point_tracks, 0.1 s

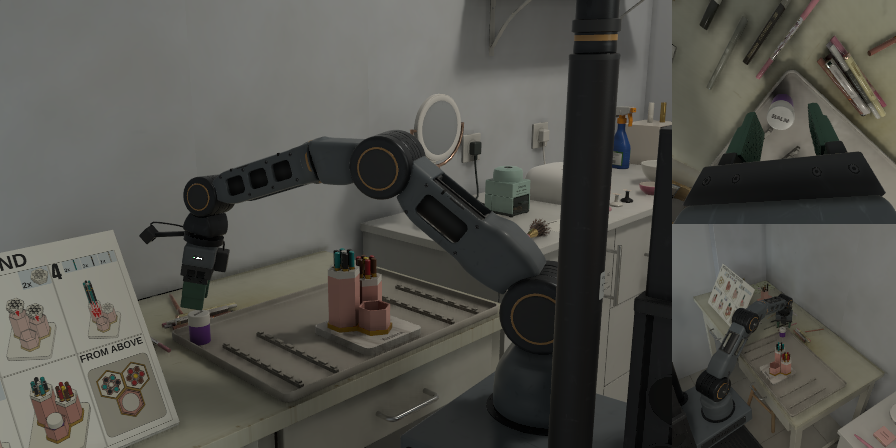R -254 129 1321, -19 96 23, -4 -24 97, 56. Base. Camera 537, -2 -97 -25
0: (203.7, 231.4, 1.293)
1: (190.9, 302.0, 1.284)
2: (197.0, 287.9, 1.358)
base: (0.000, 0.000, 0.000)

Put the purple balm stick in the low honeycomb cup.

0: (205.2, 228.2, 1.284)
1: (189.7, 298.6, 1.279)
2: (201.7, 284.5, 1.352)
